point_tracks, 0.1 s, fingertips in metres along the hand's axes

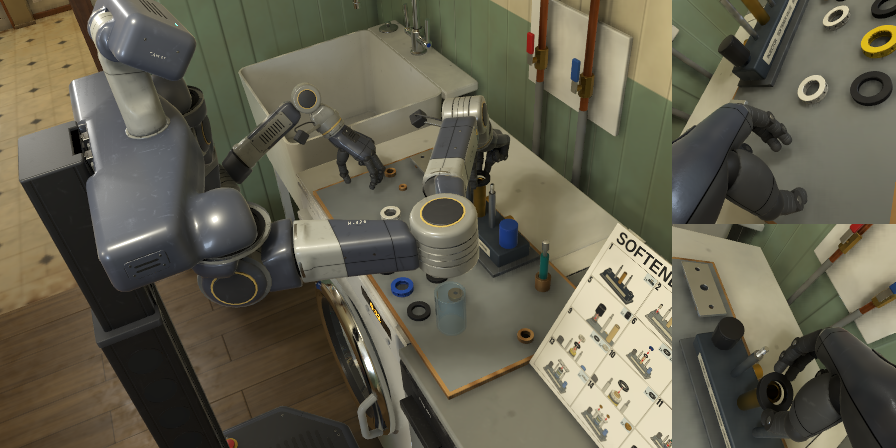R 291 -103 1339, 15 75 64, 47 -62 63, 40, tips 16 17 125, 24 72 125, 6 72 125, -10 41 61, -22 40 55. L 59 -104 1580, 14 76 64, -91 -15 39, 50, tips 15 -14 124, 24 -79 126, 6 -80 125, -10 -40 66, -22 -39 59. Base. Camera 1839, -15 -75 -64
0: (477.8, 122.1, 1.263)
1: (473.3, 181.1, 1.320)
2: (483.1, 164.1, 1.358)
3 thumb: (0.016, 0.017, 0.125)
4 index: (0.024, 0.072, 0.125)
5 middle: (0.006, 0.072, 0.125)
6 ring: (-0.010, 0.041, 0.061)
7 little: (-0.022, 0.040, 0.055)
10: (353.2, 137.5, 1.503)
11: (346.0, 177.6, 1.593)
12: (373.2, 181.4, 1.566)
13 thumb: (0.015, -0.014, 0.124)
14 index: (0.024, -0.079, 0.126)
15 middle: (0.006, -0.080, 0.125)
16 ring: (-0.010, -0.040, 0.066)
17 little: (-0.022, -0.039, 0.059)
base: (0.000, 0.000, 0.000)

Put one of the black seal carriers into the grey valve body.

0: (478.3, 122.2, 1.265)
1: (475.0, 178.9, 1.328)
2: (482.4, 166.1, 1.356)
3 thumb: (0.017, 0.023, 0.125)
4 index: (0.024, 0.069, 0.125)
5 middle: (0.006, 0.069, 0.124)
7 little: (-0.021, 0.040, 0.055)
10: (353.3, 137.5, 1.503)
11: (346.1, 177.6, 1.593)
12: (373.3, 181.4, 1.566)
14 index: (0.023, -0.079, 0.126)
15 middle: (0.006, -0.079, 0.125)
16 ring: (-0.010, -0.040, 0.065)
17 little: (-0.021, -0.040, 0.060)
